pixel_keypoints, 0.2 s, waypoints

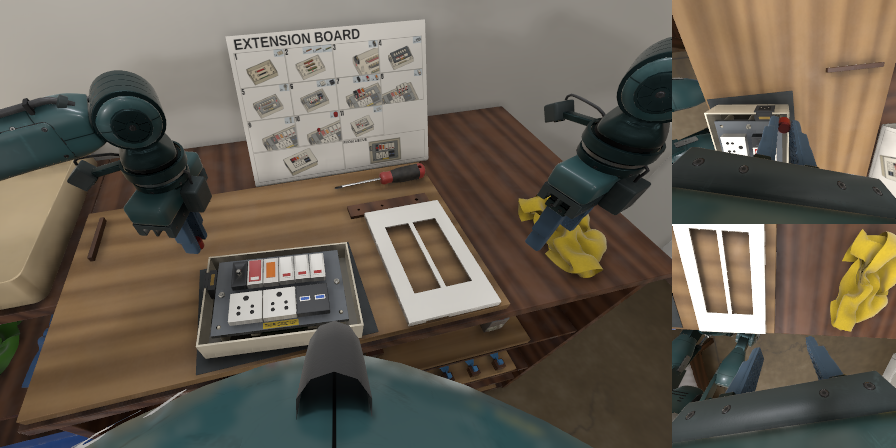R 300 8 451, 1 66 75, 87 -37 32, 60. L -210 23 488, 0 66 75, 10 -75 66, 17. Base. Head 0 49. Camera 506, 0 -66 -75

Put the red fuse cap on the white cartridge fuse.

R767403501696525501732491501 L355444469384529462380546483 B500500500 E499500
